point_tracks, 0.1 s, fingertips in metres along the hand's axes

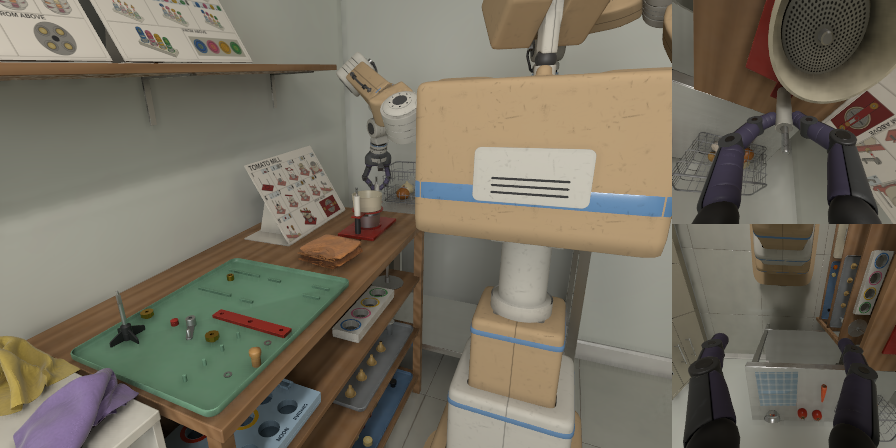R 517 -200 1077, 5 94 32, -88 -11 46, 126, tips 0 -74 146, 0 74 147. L 150 -138 1538, 2 79 61, -100 6 -4, 13, tips 0 15 145, 0 -14 147. Base. Camera 518, -5 -94 -33
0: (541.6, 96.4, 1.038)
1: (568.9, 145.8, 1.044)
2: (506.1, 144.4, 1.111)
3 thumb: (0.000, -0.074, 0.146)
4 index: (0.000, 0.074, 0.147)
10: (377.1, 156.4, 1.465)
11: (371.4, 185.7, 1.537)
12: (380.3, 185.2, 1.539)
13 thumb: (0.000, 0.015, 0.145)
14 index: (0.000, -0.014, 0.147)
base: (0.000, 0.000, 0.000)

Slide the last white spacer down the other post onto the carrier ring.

0: (541.6, 96.4, 1.038)
1: (568.9, 145.8, 1.044)
2: (506.1, 144.4, 1.110)
10: (377.2, 156.6, 1.465)
11: (371.8, 186.0, 1.537)
12: (380.0, 185.5, 1.539)
13 thumb: (0.000, 0.016, 0.145)
14 index: (0.000, -0.015, 0.147)
